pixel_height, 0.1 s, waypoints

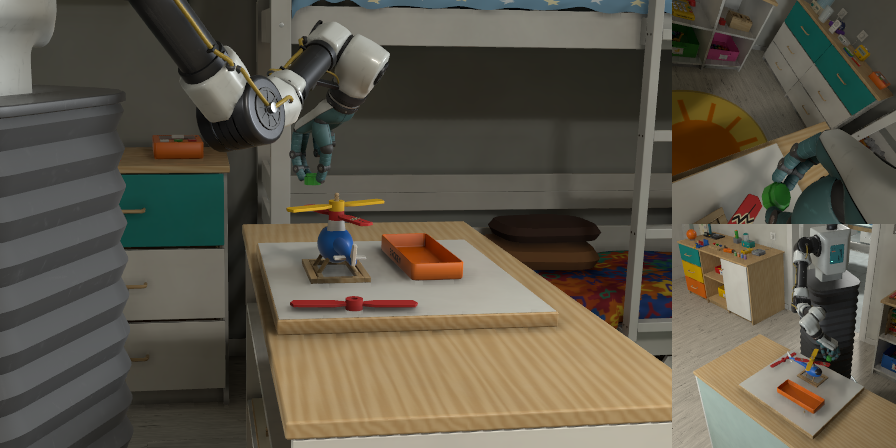R -37 235 1591, -1 100 0, -68 0 74, 23, tips 14 28 124, 24 66 125, 6 66 126, -10 43 56, -22 42 51. Base. Camera 419, 0 20 98, 100 -2 0

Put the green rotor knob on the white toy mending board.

R299184156501529499484t501511497i499495499m500493497r500500500l501499501 B500500500
